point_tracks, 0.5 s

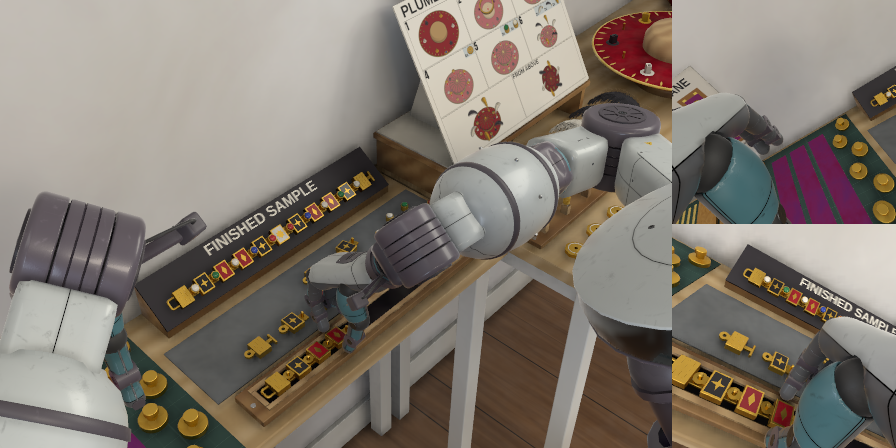R 0 159 1172, -3 80 60, -67 -46 58, 20, tips 21 30 153, 23 85 155, 9 55 79. L -251 134 808, 5 76 64, 73 42 -55, 119, tips 22 14 152, 30 -130 154, 6 -130 154. Base. Camera 1689, -5 -76 -64
0: (338.0, 267.9, 1.101)
1: (344.2, 337.2, 1.161)
2: (326.2, 322.6, 1.184)
3: (0.021, 0.030, 0.153)
4: (0.023, 0.085, 0.155)
5: (0.009, 0.055, 0.079)
10: (57.8, 268.8, 0.730)
11: (129.4, 390.1, 0.770)
12: (54.0, 321.1, 0.846)
13: (0.022, 0.014, 0.152)
14: (0.030, -0.130, 0.154)
15: (0.006, -0.130, 0.154)
base: (0.000, 0.000, 0.000)

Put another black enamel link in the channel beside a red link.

0: (326.5, 249.2, 1.091)
1: (333.5, 320.1, 1.150)
2: (315.3, 305.6, 1.174)
4: (0.023, 0.086, 0.155)
5: (0.009, 0.055, 0.089)
10: (57.8, 268.5, 0.731)
11: (129.4, 389.7, 0.770)
12: (53.9, 320.7, 0.846)
